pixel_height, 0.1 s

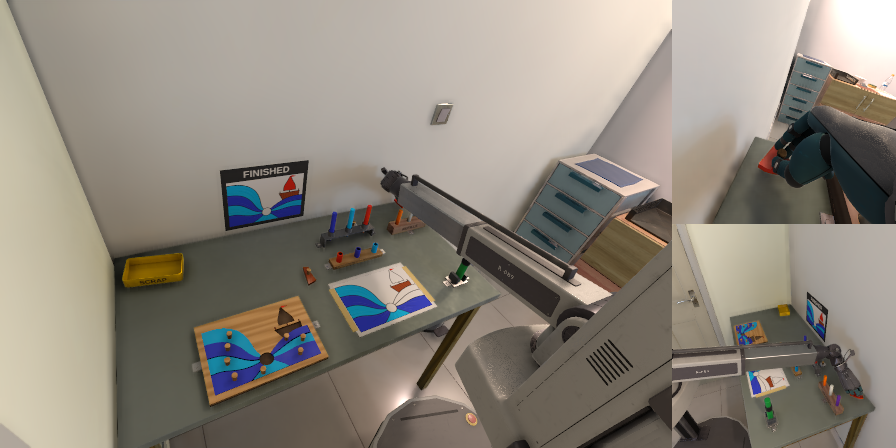R 403 791 1213, 1 91 42, 94 -15 31, 7, tips 16 38 121, 23 62 122, 6 58 123, -8 29 71, -17 30 63. Base. Camera 851, 9 62 78, 99 -14 0

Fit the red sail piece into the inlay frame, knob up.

R401196071500499500493t500504499i500500500m500497499r500500499l501500500 B500500500
